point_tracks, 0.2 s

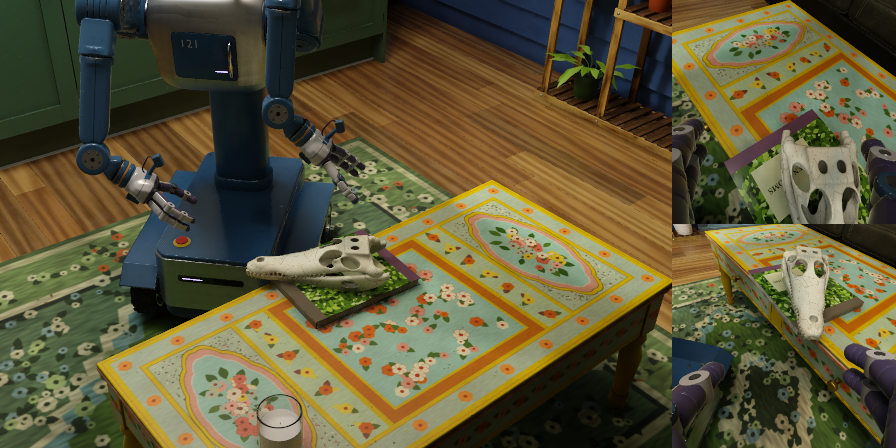R -330 -30 1873, 82 49 30, 6 45 -89, 100, tips 0 -59 145, 12 58 146, -12 58 147. L 41 -93 1862, 71 64 29, -7 48 -87, 126, tips 0 75 146, 12 -74 147, -12 -74 147. Camera 1181, 1 -83 -56
0: (139.8, 182.7, 1.838)
1: (190.1, 198.2, 1.927)
2: (184.9, 221.4, 1.820)
3: (0.000, -0.059, 0.145)
4: (0.012, 0.058, 0.146)
5: (-0.012, 0.058, 0.147)
10: (315.0, 145.2, 1.827)
11: (351.6, 196.1, 1.798)
12: (355.1, 167.5, 1.926)
13: (0.000, 0.075, 0.146)
14: (0.012, -0.074, 0.147)
15: (-0.012, -0.074, 0.147)

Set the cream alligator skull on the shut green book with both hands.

done
